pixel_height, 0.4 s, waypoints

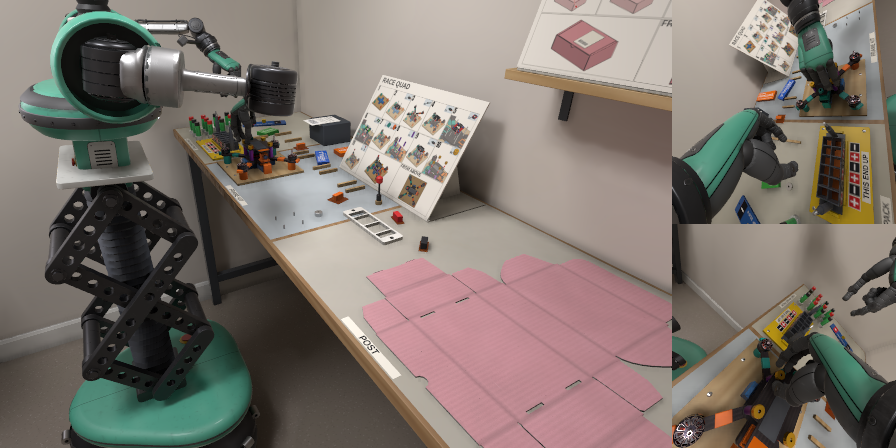R -282 402 1316, 1 100 1, -65 0 76, 21, tips 15 29 124, 24 64 125, 6 65 125, -10 40 66, -22 39 60. L -361 309 1522, 1 100 0, -92 1 39, 21, tips 15 -22 125, 15 -72 125, 6 -44 75, -10 -40 66, -21 -39 60. Base. Camera 494, 0 47 88, 100 1 0

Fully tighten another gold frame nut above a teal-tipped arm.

R243138091500501500486t500508500i500493500m500492500r500500500l500500500 L228092185500500500501t500500500i500500500m500500501r500500501l500500500 B500500500
